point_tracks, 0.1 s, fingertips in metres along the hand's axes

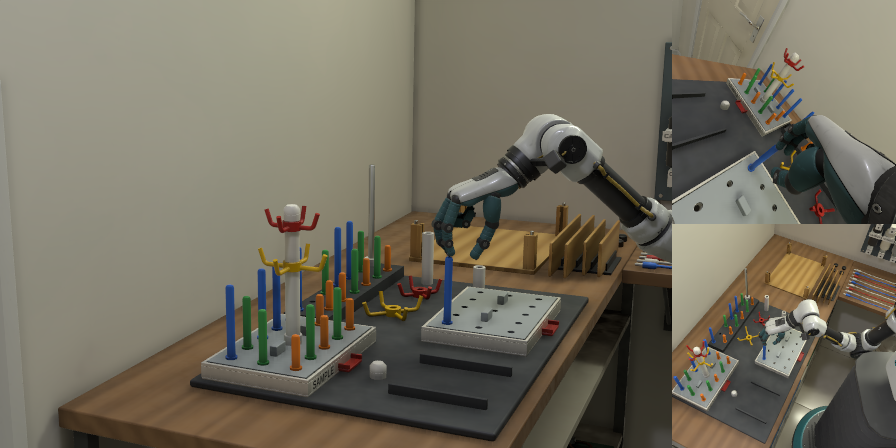R 201 39 1569, -19 97 18, -98 -17 -13, 26, tips 15 26 124, 24 67 126, 6 67 125, -10 40 66, -22 40 59. Base. Camera 541, 0 -98 -22
0: (478.1, 174.0, 1.548)
1: (475.7, 250.0, 1.572)
2: (447.9, 245.3, 1.566)
3 thumb: (0.015, 0.026, 0.124)
4 index: (0.024, 0.067, 0.126)
5 middle: (0.006, 0.067, 0.125)
6 ring: (-0.010, 0.040, 0.066)
7 little: (-0.022, 0.040, 0.059)
base: (0.000, 0.000, 0.000)

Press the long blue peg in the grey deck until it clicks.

0: (477.1, 172.9, 1.547)
1: (475.3, 248.9, 1.572)
2: (447.7, 244.5, 1.566)
4 index: (0.024, 0.066, 0.126)
6 ring: (-0.010, 0.040, 0.065)
7 little: (-0.021, 0.039, 0.059)
